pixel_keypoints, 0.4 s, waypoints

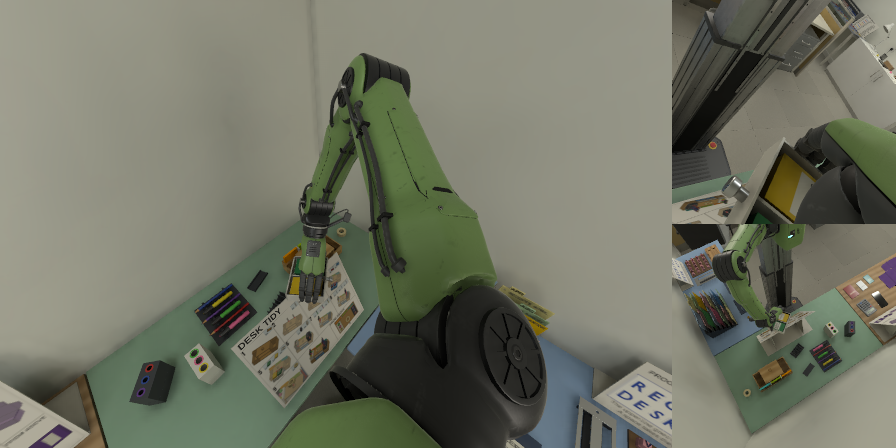R -61 154 644, -14 67 73, -4 73 -68, 96, tips 17 -26 116, 22 116 118, 5 115 121, -12 114 118. Base. Head -49 46. Camera 915, 0 -70 -72

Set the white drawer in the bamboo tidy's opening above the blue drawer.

R481543497480553498476607498t494510503i500483506m501487503r500490503 B500500500
